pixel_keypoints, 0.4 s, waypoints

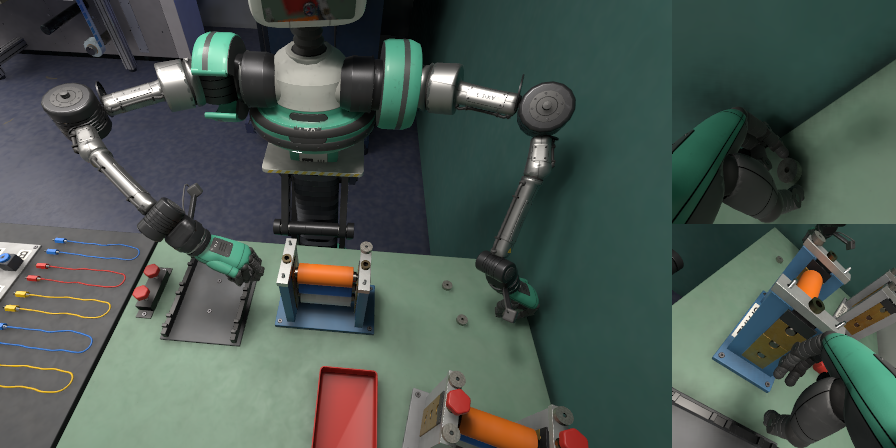R -212 110 777, -3 62 78, 100 8 -3, 34, tips 15 22 124, 24 71 125, 6 71 125, -10 40 66, -21 39 60. L 446 233 887, -1 63 78, -100 -7 3, 19, tips 15 -23 124, 15 -71 125, 6 -43 73, -10 -40 65, -21 -39 59. Base. Camera 849, 1 -62 -78

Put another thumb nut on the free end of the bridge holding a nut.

R394525500t500499500i500500500m500500500r500500500l500500500 L692600500665632500677634500t501491498i500510498m500500499r500500499l500500498 B500500500
